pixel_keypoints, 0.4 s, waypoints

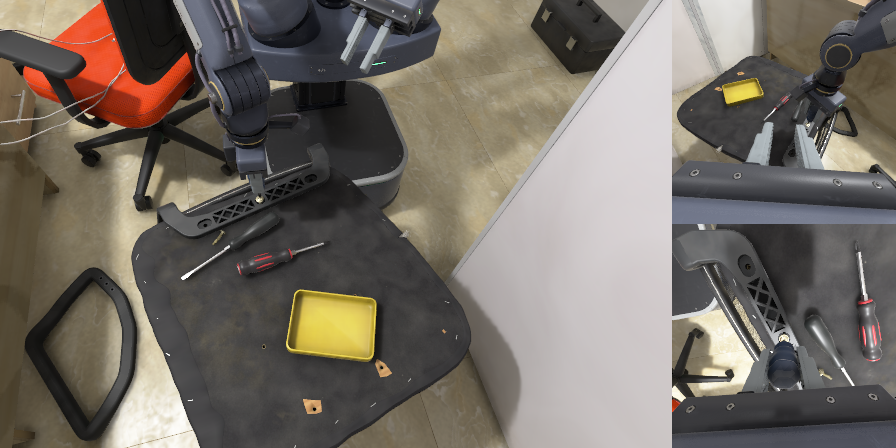R -152 -87 791, -6 51 86, 17 85 -50, 30. L 34 -269 674, -47 88 12, -84 -48 23, 26. Camera 1275, 6 -51 -86

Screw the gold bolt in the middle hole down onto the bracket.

R413366502416427488424434515 L555153501508247500532263500
